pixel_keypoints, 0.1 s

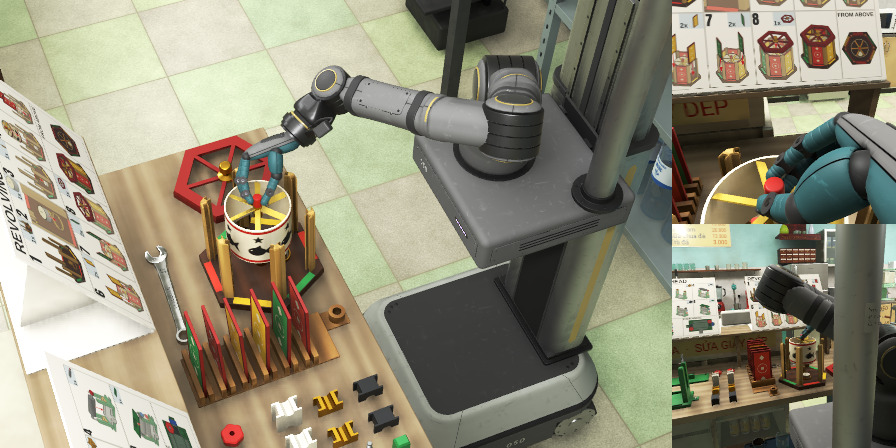R -128 -43 1713, -12 99 10, -99 -12 3, 10, tips 12 28 105, 17 50 105, 3 50 106. Base. Camera 1507, 1 -62 -78

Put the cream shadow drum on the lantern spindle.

R430355504428465504416463504t500507498i500497499m501496498 B500500500
